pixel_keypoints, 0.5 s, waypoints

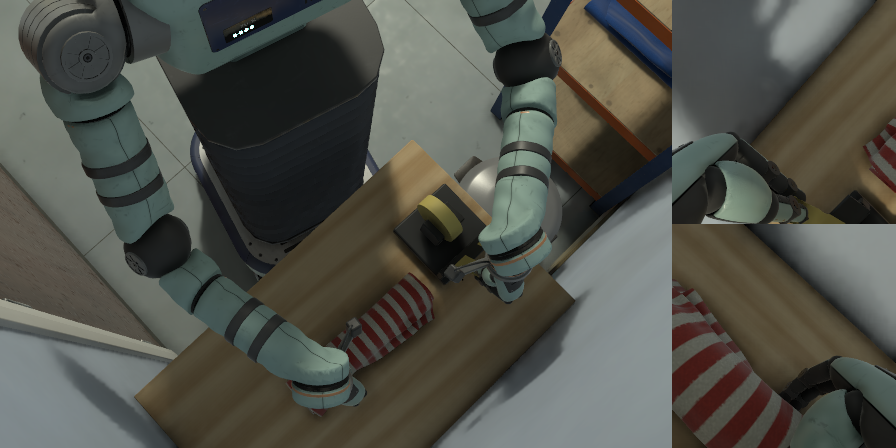R 3 228 1279, -25 -22 94, 59 74 32, 50, tips 13 5 105, 17 67 105, 3 68 105. L 220 76 1230, -32 -15 94, -60 -73 -32, 0, tips 13 -33 106, 18 -42 105, 3 -40 106. Base. Camera 1335, 0 -21 -98

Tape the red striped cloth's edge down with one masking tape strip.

R509743497487691507509728496t500520498i500489499m500494499 L686596493639561493647578494t502474490i497515493m501508495 B500500500
